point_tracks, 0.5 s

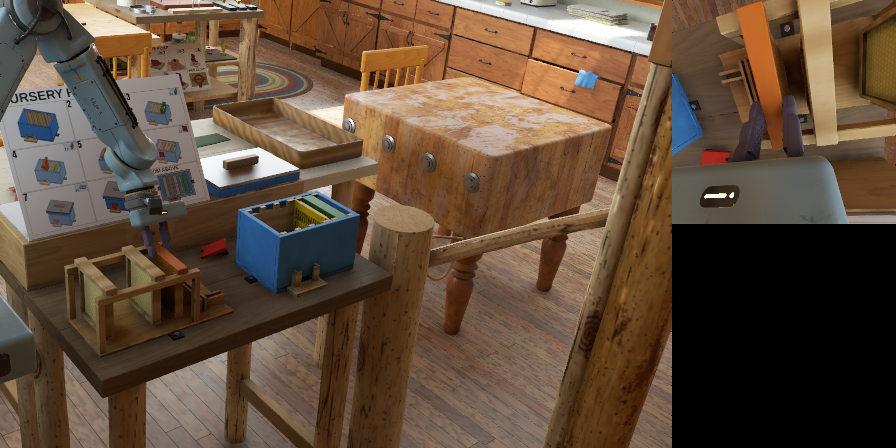R -354 53 1473, 22 97 6, -76 21 -62, 21. Base. Camera 852, 10 -90 -43
0: (139.6, 190.4, 1.465)
1: (163.7, 247.7, 1.486)
2: (144.5, 252.6, 1.460)
base: (0.000, 0.000, 0.000)

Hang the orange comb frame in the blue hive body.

0: (144.6, 164.7, 1.450)
1: (163.9, 224.2, 1.464)
2: (154.6, 226.4, 1.452)
